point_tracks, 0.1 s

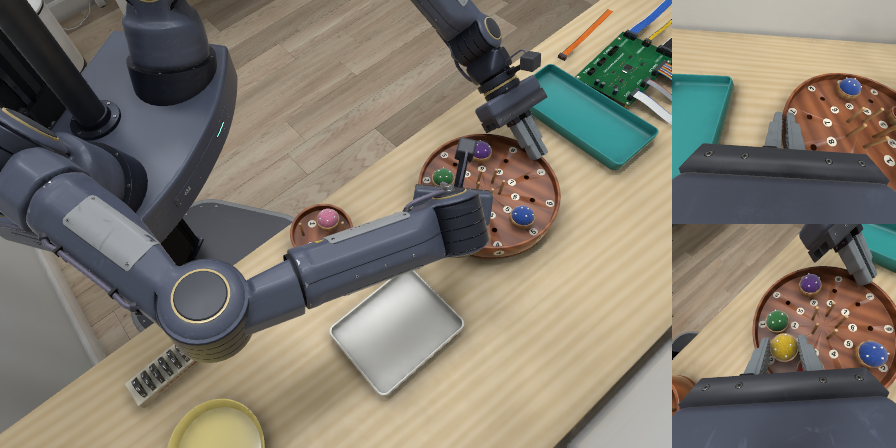R 190 -50 808, 18 -22 96, 98 10 -16, 38. L 359 -130 857, 52 85 9, -82 53 -21, 5. Camera 760, -10 -49 -87
0: (451.1, 206.5, 0.693)
1: (429.9, 191.9, 0.813)
2: (465.2, 194.9, 0.803)
10: (502.8, 91.5, 0.846)
11: (530.6, 153.6, 0.854)
12: (540.9, 146.6, 0.859)

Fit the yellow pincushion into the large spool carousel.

0: (451.0, 207.2, 0.695)
1: (432.6, 192.7, 0.814)
2: (462.3, 195.2, 0.806)
10: (502.8, 91.9, 0.846)
11: (532.2, 153.0, 0.854)
12: (540.3, 147.3, 0.859)
